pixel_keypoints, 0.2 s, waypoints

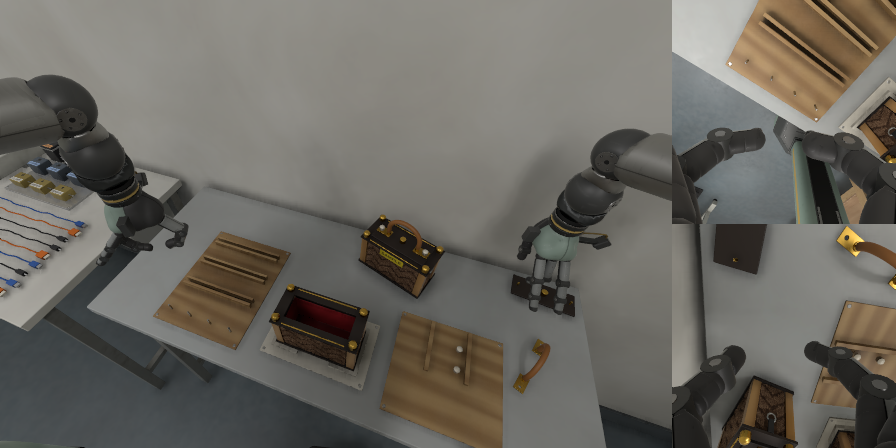R 434 101 696, 0 67 75, -11 74 -66, 46, tips 0 -40 145, 23 103 129, 0 24 147, -23 100 131. L -360 49 635, 0 66 75, 98 -14 11, 25, tips 0 22 129, 23 -98 133, 0 -21 131, -23 -103 129. Base. Camera 761, 0 -66 -75

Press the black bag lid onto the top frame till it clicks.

R745509513714546504714572521t500510500i500500500m500497500r500503498 L298473501339532501313537500t500500500i500496496m500500500r500500500 B500500500
